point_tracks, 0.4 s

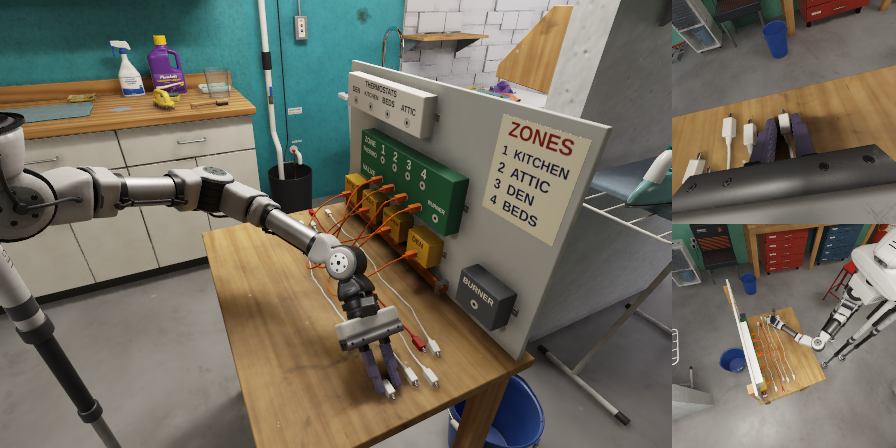R 90 279 635, 31 92 -25, -91 22 -35, 22. Base. Camera 585, 0 -85 -52
0: (363.5, 314.6, 0.665)
1: (396.4, 377.0, 0.642)
2: (375.8, 385.9, 0.628)
base: (0.000, 0.000, 0.000)

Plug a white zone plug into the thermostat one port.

0: (363.4, 314.5, 0.665)
1: (391.1, 379.2, 0.639)
2: (381.3, 383.4, 0.632)
